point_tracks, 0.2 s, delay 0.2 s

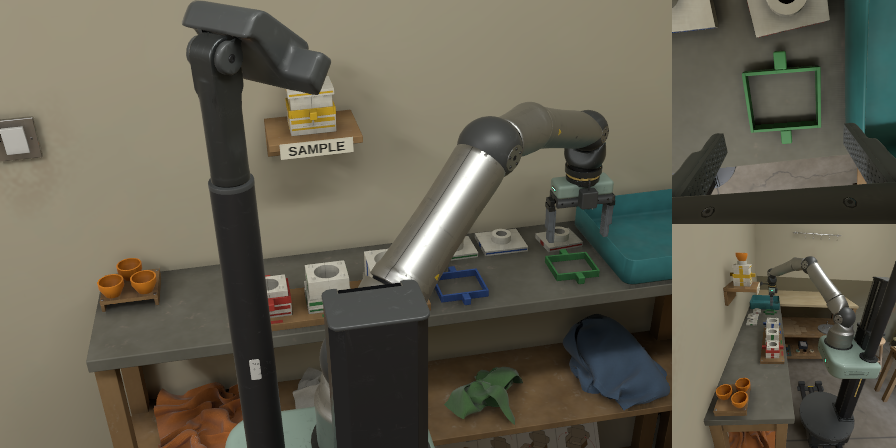R 489 18 1637, 6 87 49, 99 -11 7, 102. Base. Camera 936, -6 -87 -49
0: (581.4, 178.5, 1.579)
1: (547.1, 235.0, 1.633)
2: (605.4, 228.5, 1.641)
base: (0.000, 0.000, 0.000)

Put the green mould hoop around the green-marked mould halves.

0: (577.4, 198.7, 1.612)
1: (543.4, 253.0, 1.667)
2: (600.7, 247.1, 1.675)
